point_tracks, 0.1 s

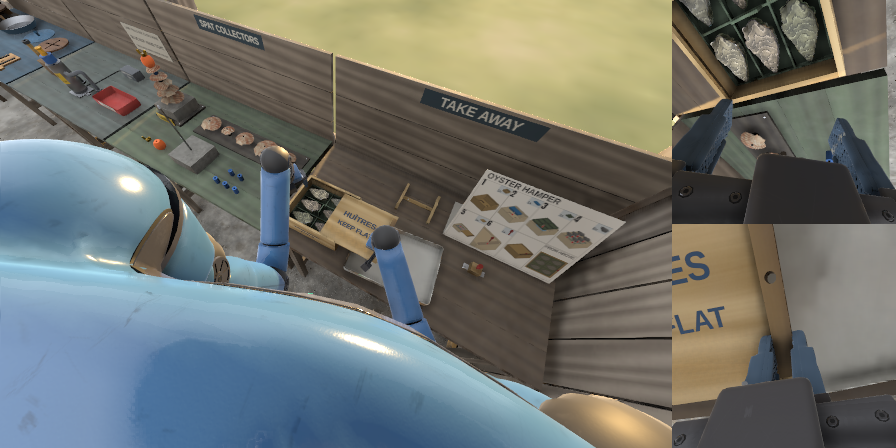R 162 97 830, 12 25 96, 87 43 -22, 17. L -158 -123 798, -2 17 98, -89 45 -9, 94. Base. Camera 878, 0 -46 -89
0: (381.4, 243.9, 0.715)
1: (374.3, 247.0, 0.835)
2: (383.6, 251.6, 0.826)
10: (283.5, 175.4, 0.680)
11: (275.9, 195.4, 0.792)
12: (305.0, 181.4, 0.803)
base: (0.000, 0.000, 0.000)

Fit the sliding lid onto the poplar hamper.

0: (371.2, 239.0, 0.722)
1: (367.5, 243.7, 0.840)
2: (372.4, 246.1, 0.835)
10: (283.4, 175.4, 0.680)
11: (275.9, 195.4, 0.792)
12: (304.9, 181.4, 0.803)
base: (0.000, 0.000, 0.001)
